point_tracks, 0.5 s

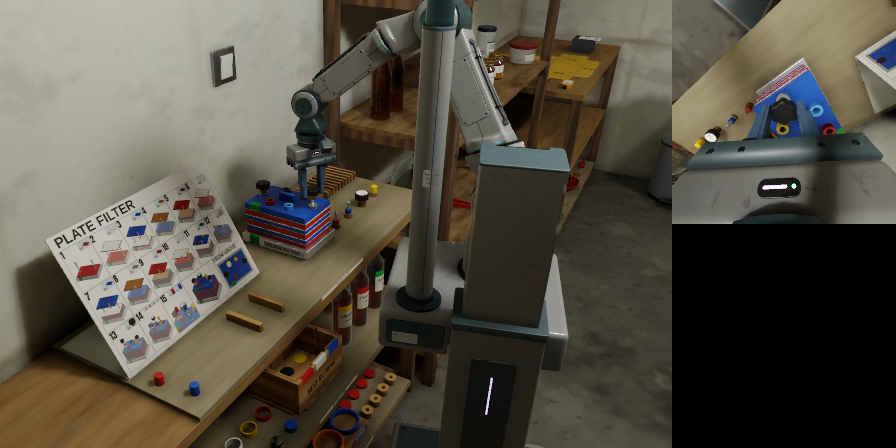R -59 -83 1521, 0 88 48, -86 24 -44, 36. Base. Camera 833, 0 -88 -48
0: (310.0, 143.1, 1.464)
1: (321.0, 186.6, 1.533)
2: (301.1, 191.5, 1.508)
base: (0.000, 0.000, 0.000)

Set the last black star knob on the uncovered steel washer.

0: (309.7, 149.1, 1.470)
1: (314.7, 193.6, 1.531)
2: (307.6, 195.5, 1.523)
